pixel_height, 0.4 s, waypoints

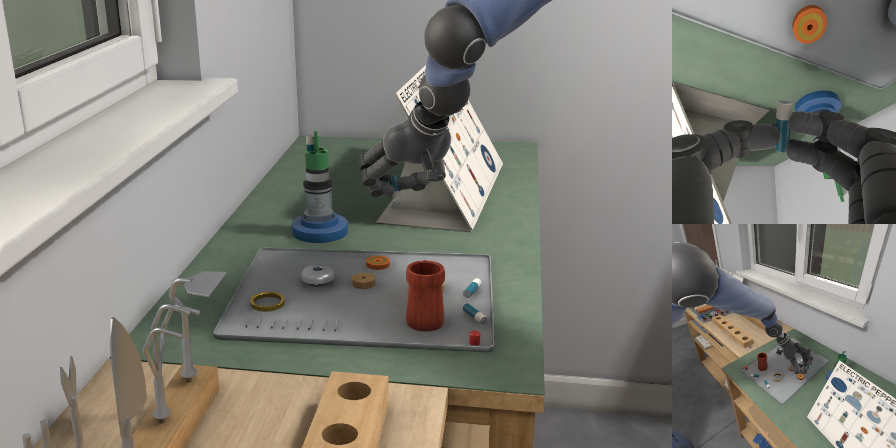R 86 515 1450, -26 78 57, -96 -14 -25, 7, tips 0 -16 158, 15 13 160, -15 13 159. Base. Camera 647, -1 37 93, 100 3 0

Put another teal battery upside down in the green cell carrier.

R350150185549486515493t500505498i500496498m500496498 B500500500
